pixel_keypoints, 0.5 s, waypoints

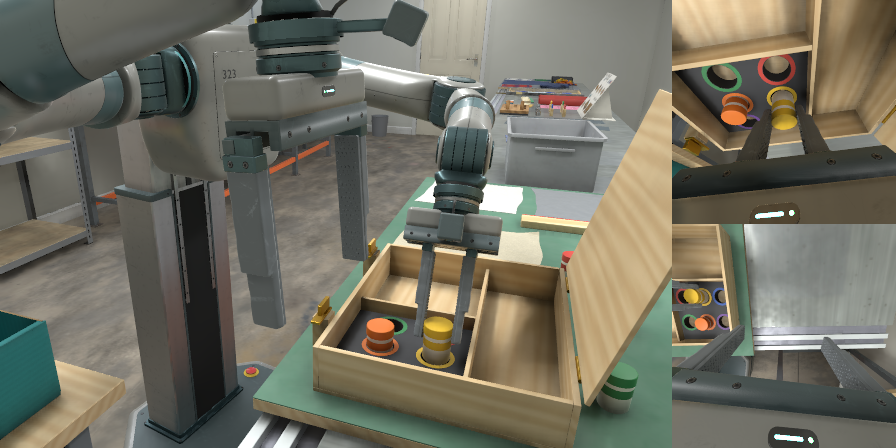R -16 43 432, 7 95 31, -49 30 -82, 128. L 140 148 694, -18 97 -14, 94 13 -31, 39. Base. Camera 447, 1 -94 -35

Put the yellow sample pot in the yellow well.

R467363503520529501429629501 L611548508619681510580668508 B500500500
